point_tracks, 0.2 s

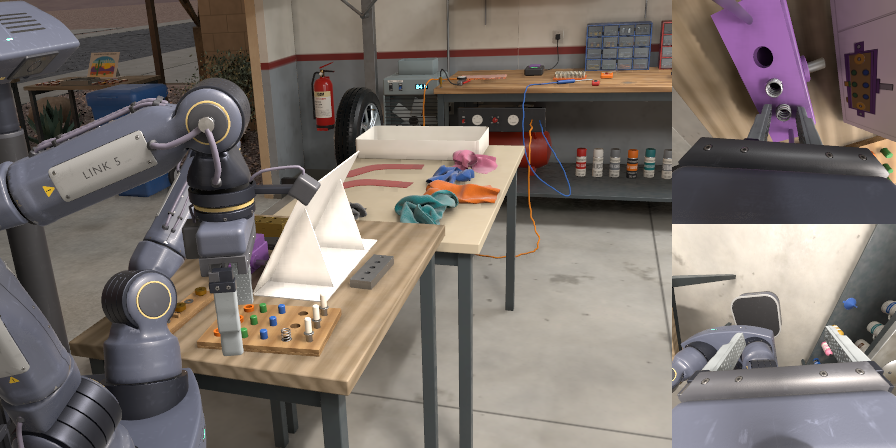R -108 102 778, 6 94 33, 3 33 -94, 110. L -272 53 1836, 6 94 33, 72 18 -67, 33. Base. Camera 723, -6 -94 -33
0: (224.6, 212.7, 0.739)
1: (242.9, 291.2, 0.840)
2: (230.5, 344.8, 0.717)
10: (224.9, 199.5, 1.796)
11: (236.7, 245.7, 1.818)
12: (223.9, 241.5, 1.854)
base: (0.000, 0.000, 0.000)

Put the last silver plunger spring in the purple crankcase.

0: (224.6, 212.7, 0.739)
1: (243.0, 291.2, 0.840)
2: (230.6, 344.8, 0.717)
10: (224.7, 197.2, 1.794)
11: (236.5, 243.4, 1.816)
12: (223.7, 239.3, 1.852)
